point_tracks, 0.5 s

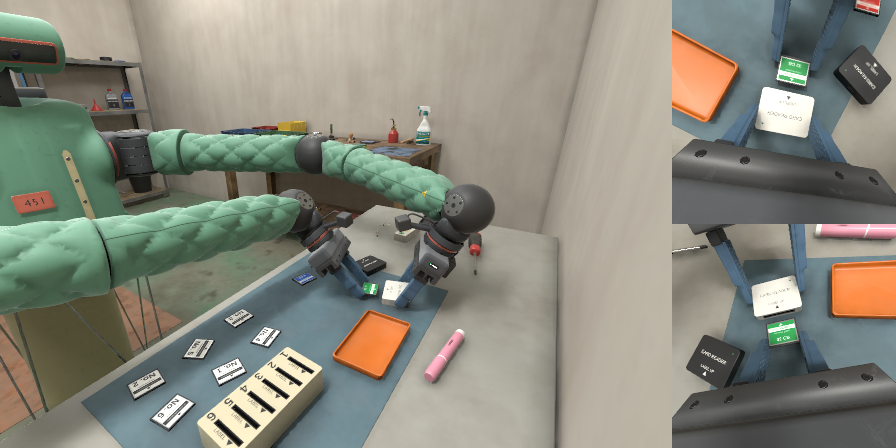R 51 128 680, 66 74 11, -26 37 -89, 42. L 138 135 658, -44 78 45, 26 -37 89, 69. Camera 393, -1 -93 -38
0: (321.7, 241.8, 0.666)
1: (362.1, 276.3, 0.707)
2: (356.4, 291.9, 0.652)
10: (436.7, 245.5, 0.604)
11: (403.9, 278.0, 0.697)
12: (400.6, 302.0, 0.618)

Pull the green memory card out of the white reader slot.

0: (320.3, 240.4, 0.660)
1: (360.7, 276.2, 0.697)
2: (356.0, 289.5, 0.651)
10: (436.5, 245.3, 0.604)
11: (403.7, 279.1, 0.693)
12: (400.8, 300.4, 0.623)
